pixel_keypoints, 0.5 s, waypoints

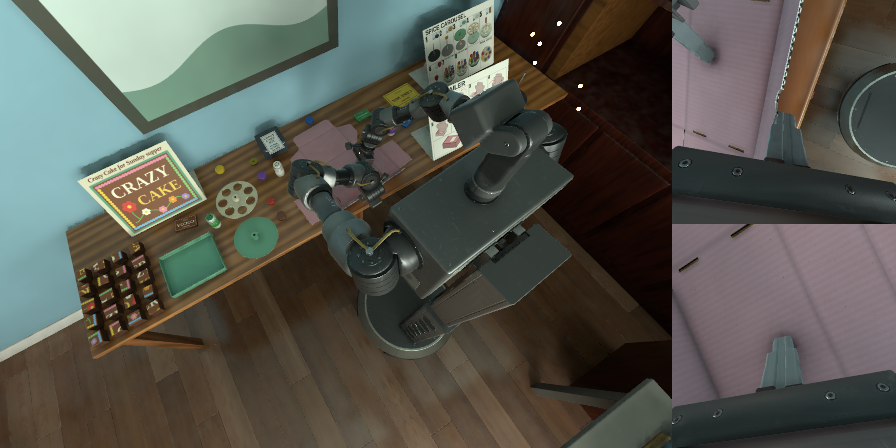R 93 -250 1423, -29 58 76, -37 -80 47, 0. L 135 -117 1315, 2 3 100, 56 83 -3, 0. Base. Camera 1219, -6 -41 -91

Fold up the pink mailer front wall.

R528391506520423506518418506 L517429514523444508519439512 B500500500
